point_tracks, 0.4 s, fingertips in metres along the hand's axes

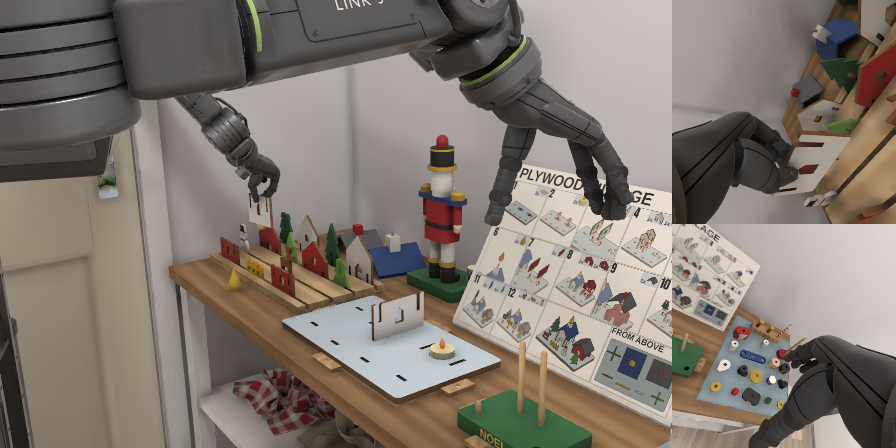R 182 -12 623, 3 96 27, 98 -9 19, 81, tips 13 -10 103, 18 89 104, 3 90 105, -11 90 102, -24 88 86. L -159 -56 1545, -20 76 62, -84 19 -51, 1, tips 12 -31 104, 19 -45 105, 6 -45 105, -9 -35 47, -18 -35 43. Base. Camera 1280, -4 -96 -27
0: (554.9, 64.7, 0.591)
1: (492.8, 213.5, 0.614)
2: (601.8, 203.7, 0.633)
3 thumb: (0.013, -0.010, 0.103)
4 index: (0.018, 0.089, 0.104)
5 middle: (0.003, 0.090, 0.105)
6 ring: (-0.011, 0.090, 0.102)
7 little: (-0.024, 0.088, 0.086)
10: (267.7, 150.2, 1.470)
11: (255.1, 197.5, 1.540)
12: (264.0, 195.8, 1.550)
13 thumb: (0.012, -0.031, 0.104)
14 index: (0.019, -0.045, 0.105)
15 middle: (0.006, -0.045, 0.105)
16 ring: (-0.009, -0.035, 0.047)
17 little: (-0.018, -0.035, 0.043)
base: (0.000, 0.000, 0.000)

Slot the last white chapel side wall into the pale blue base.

0: (555.1, 64.8, 0.591)
1: (492.9, 213.5, 0.614)
2: (601.9, 203.8, 0.633)
10: (272.0, 139.6, 1.452)
11: (250.1, 192.6, 1.491)
12: (258.3, 193.0, 1.504)
13 thumb: (0.013, -0.046, 0.098)
14 index: (0.018, -0.037, 0.101)
15 middle: (0.004, -0.038, 0.101)
16 ring: (-0.009, -0.036, 0.047)
